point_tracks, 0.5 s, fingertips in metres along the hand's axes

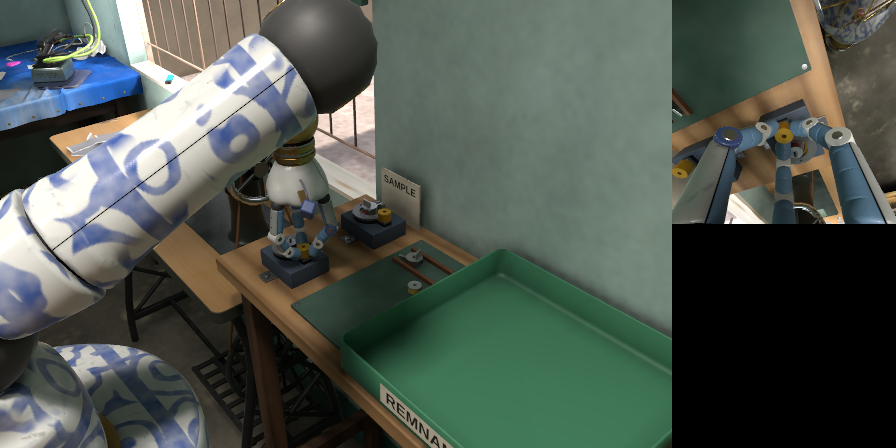R -49 34 957, 6 85 53, -95 -11 28, 15, tips 0 -15 147, 13 8 146, -14 7 146. Base. Camera 588, -5 -85 -53
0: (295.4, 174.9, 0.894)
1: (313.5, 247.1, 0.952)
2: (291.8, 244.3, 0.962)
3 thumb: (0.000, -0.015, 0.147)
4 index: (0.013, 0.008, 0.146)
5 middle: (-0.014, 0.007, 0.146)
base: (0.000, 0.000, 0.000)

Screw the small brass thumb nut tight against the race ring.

0: (295.7, 174.0, 0.893)
1: (303.8, 248.6, 0.947)
2: (301.4, 241.3, 0.965)
3 thumb: (0.000, -0.002, 0.140)
4 index: (0.000, 0.001, 0.138)
5 middle: (0.000, -0.001, 0.138)
